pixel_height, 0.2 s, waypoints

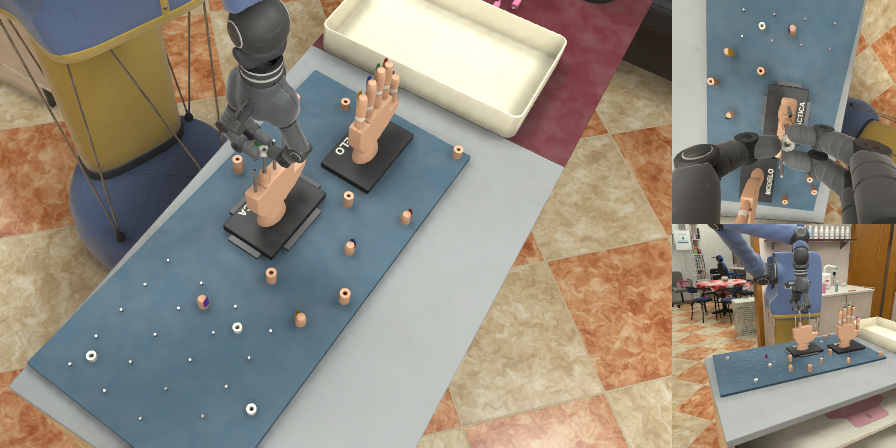R -58 877 656, 1 100 -1, -86 1 51, 4, tips 0 -14 158, 15 13 160, -15 11 160. Camera 1101, 5 85 52, 100 -6 0

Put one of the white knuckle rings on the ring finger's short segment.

R266156215500500499498t500501499i500498499m500500499
